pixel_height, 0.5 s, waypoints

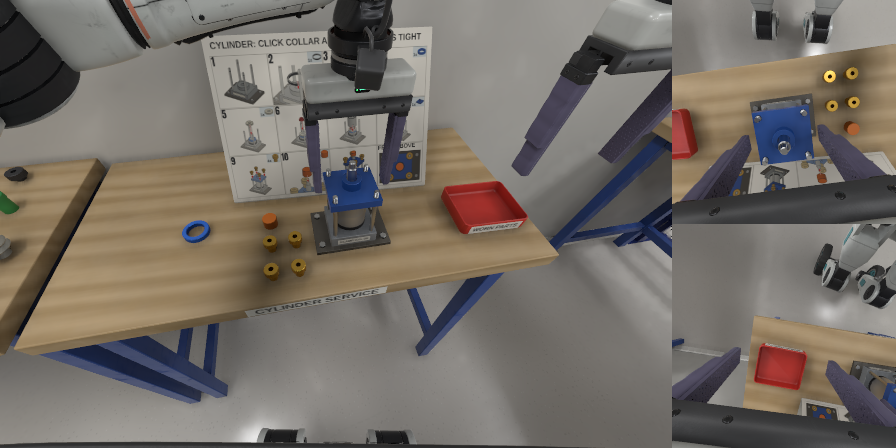R 316 227 306, 0 100 0, -98 0 -20, 128. L 25 293 339, 0 100 -1, -98 -1 -19, 100. Base. Head 0 50. Camera 424, 0 77 64, 100 0 0

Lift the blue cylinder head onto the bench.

R569156197 L350184116501500500460 B500500500
